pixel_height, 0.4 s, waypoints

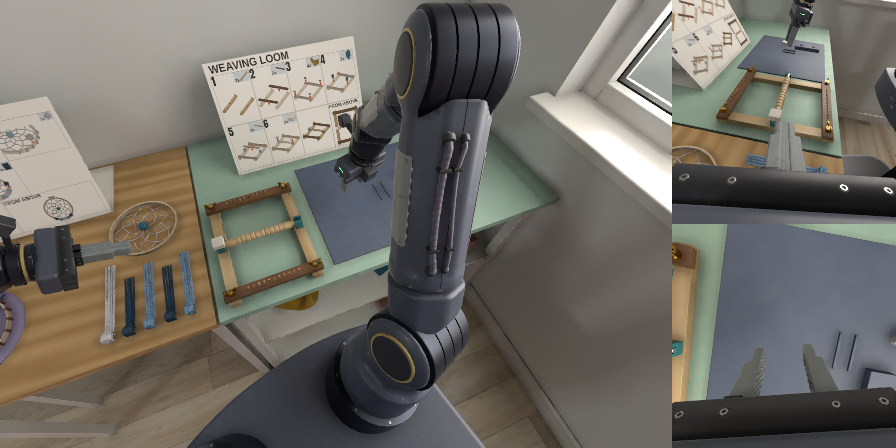R 43 610 542, -14 97 21, 81 -2 59, 40. L -405 521 296, 79 41 45, 50 0 -87, 0. Base. Head -35 56. Camera 702, 0 83 56, 100 0 0

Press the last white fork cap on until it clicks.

R394166087511555504500 L122247181 B500500500 E500500
